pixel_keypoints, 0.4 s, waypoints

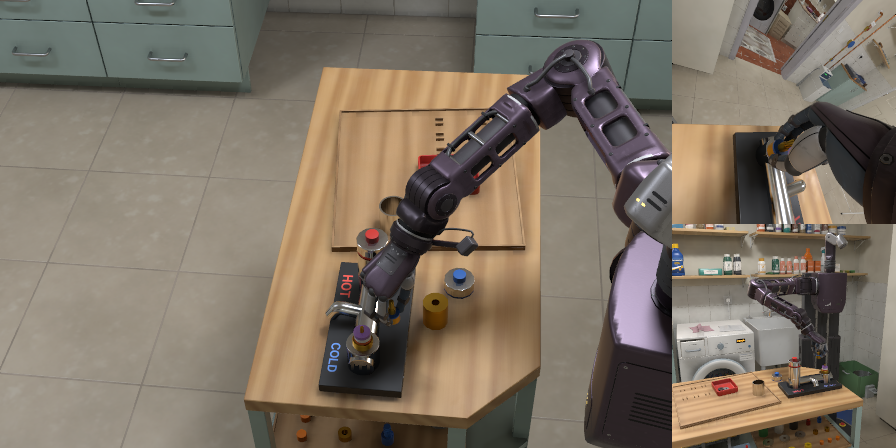R 84 133 1519, 6 69 72, -75 50 -42, 16, tips 13 23 104, 20 52 105, 5 53 105, -8 35 48, -18 34 44. Base. Camera 1319, -6 -70 -72

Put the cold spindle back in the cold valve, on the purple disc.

R523554503533630499521638505t501512497i499494498m500494498r500500501l500500500 B500500500
